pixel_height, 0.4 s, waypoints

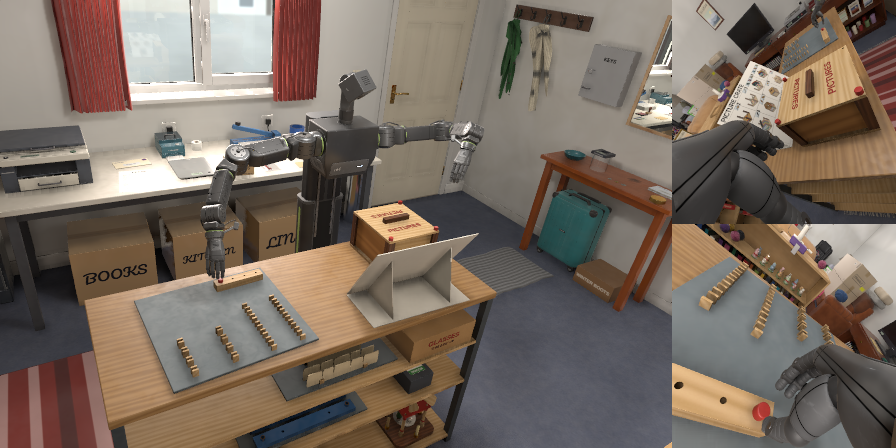R -315 1000 1399, 0 100 0, 25 0 -97, 29, tips 12 18 104, 18 60 105, 3 60 105, -11 61 102, -23 62 92. L 581 781 1911, 0 100 0, 48 0 88, 81, tips 13 10 103, 18 -89 104, 3 -90 105, -11 -90 102, -24 -88 86. Base. Camera 1079, 4 48 87, 100 -9 0

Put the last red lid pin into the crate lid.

R220278049501500501500t500500500i500500500m500500500r500500500l500500500 L455175298500500500500 B500500500
